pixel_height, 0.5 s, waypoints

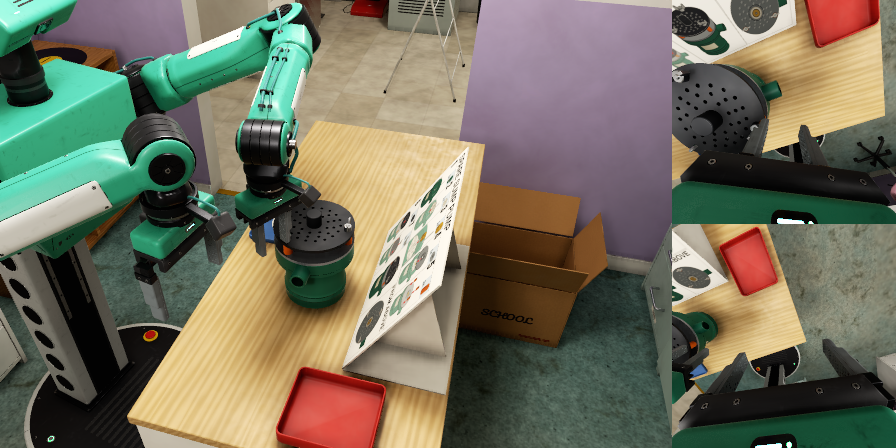R -200 554 560, 1 100 0, -45 0 -89, 110. L -110 669 779, 0 100 1, -73 1 -69, 44. Base. Camera 873, 0 63 78, 100 -1 0

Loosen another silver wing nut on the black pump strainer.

R188281319 L282231204499500499501 B500500500
